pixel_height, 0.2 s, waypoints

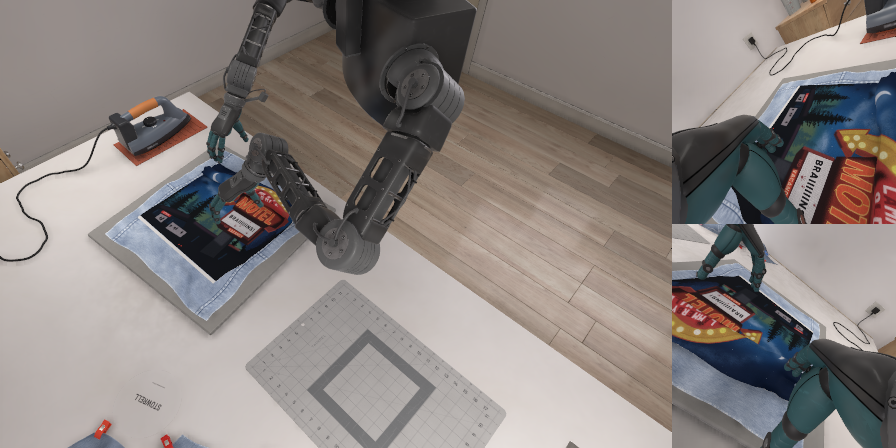R -316 909 1054, 1 100 1, -61 1 -80, 96, tips 15 -12 123, 21 106 124, 4 106 126, -12 107 122. L -260 903 800, 1 100 -1, 96 -1 29, 96, tips 15 13 123, 21 -106 124, 4 -106 125, -13 -107 122. Base. Camera 986, 1 77 64, 100 -1 0

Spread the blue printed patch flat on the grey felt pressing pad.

R232148076500501500500t500500500i500500500m500500500r500500500 L217200074501529501499t500500500i500500500m500500500r500499500 B500500500
